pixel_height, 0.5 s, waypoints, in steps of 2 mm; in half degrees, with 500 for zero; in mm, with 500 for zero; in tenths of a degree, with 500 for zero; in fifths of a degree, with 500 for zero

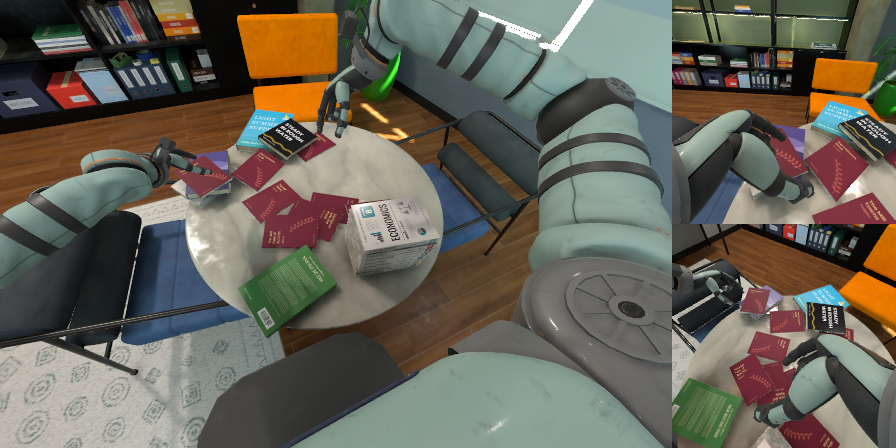R 0 280 402, -23 77 -60, -49 44 75, 41, tips 13 3 104, 13 75 105, 5 37 63. L -311 412 435, 52 69 50, 72 -4 -69, 41, tips 13 -3 104, 13 -76 106, 5 -37 62. Base. Head -24 49. Camera 1334, 4 83 55, 100 -5 0

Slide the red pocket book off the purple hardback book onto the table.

R328129527500500500501t500500500i500501500m500500500 L197163422509452499501t501500500i499499500m500500500 B500500500 E500500
